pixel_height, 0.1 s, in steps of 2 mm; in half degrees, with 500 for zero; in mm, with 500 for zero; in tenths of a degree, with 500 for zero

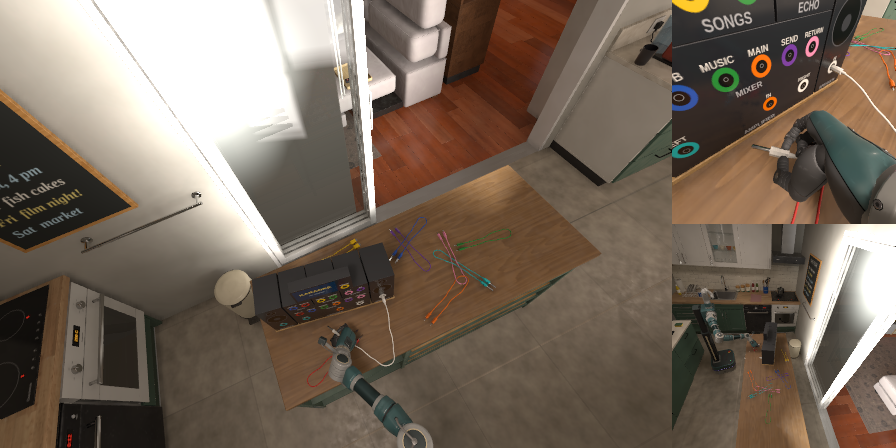R -186 1317 284, -48 82 31, 66 10 74, 2, tips 17 34 106, 19 57 108, 7 45 62, -10 43 56, -22 42 51. Base. Camera 2213, -12 84 53, 99 14 0

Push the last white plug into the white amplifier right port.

R344330449497520503498t501507497i501492496m500499501r500500500l500500500 B500500500
